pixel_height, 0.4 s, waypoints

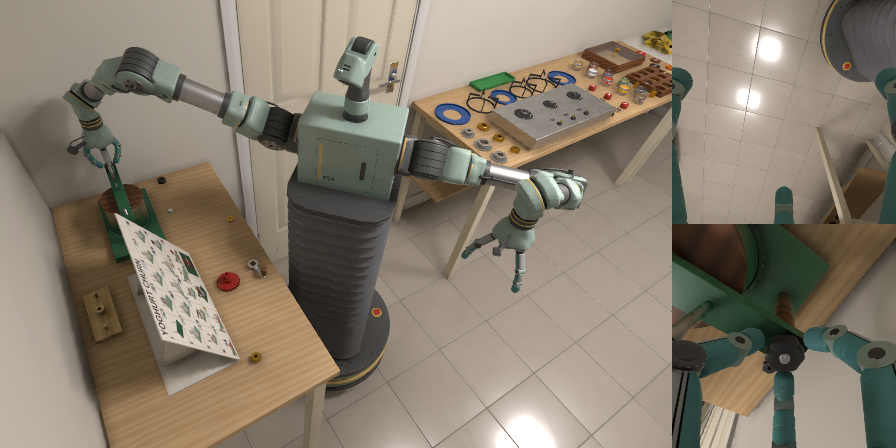R -672 930 1073, 0 100 0, -56 0 83, 37, tips 0 -26 147, 23 13 147, -23 13 147. L 475 826 660, 0 100 0, -97 0 23, 142, tips 0 82 147, 71 -41 147, -71 -41 147. Base. Camera 1113, 5 73 68, 100 -7 0

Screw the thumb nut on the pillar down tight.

R108163183500501500475t500514497i482490493m516491495 L497261286501500500500 B499500500
